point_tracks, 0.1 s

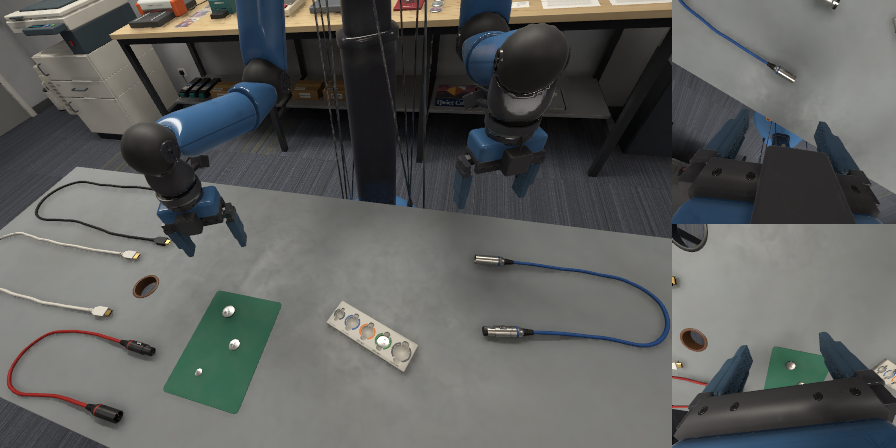R -235 37 634, 14 65 75, 98 -19 -2, 94. L 264 -53 557, 14 65 75, -98 19 2, 94. Base. Camera 566, -14 -65 -75
0: (185.2, 198.6, 0.544)
1: (186.5, 247.4, 0.634)
2: (243.4, 236.4, 0.633)
10: (506.8, 132.2, 0.467)
11: (455.9, 198.5, 0.558)
12: (521.5, 185.8, 0.556)
base: (0.000, 0.000, 0.000)

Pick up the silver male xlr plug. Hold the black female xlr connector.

0: (185.3, 198.4, 0.544)
1: (186.5, 247.2, 0.635)
2: (243.4, 236.3, 0.633)
10: (506.7, 132.0, 0.467)
11: (455.9, 198.3, 0.558)
12: (521.5, 185.7, 0.556)
base: (0.020, -0.057, 0.025)
